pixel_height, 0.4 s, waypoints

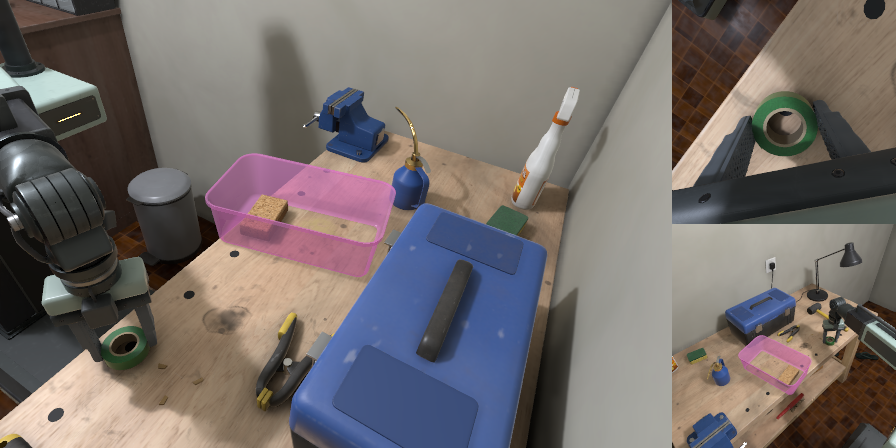R -272 540 334, 0 100 0, 92 0 40, 61. Camera 564, 5 65 76, 100 -8 0

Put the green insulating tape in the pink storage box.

R104300121500500500490
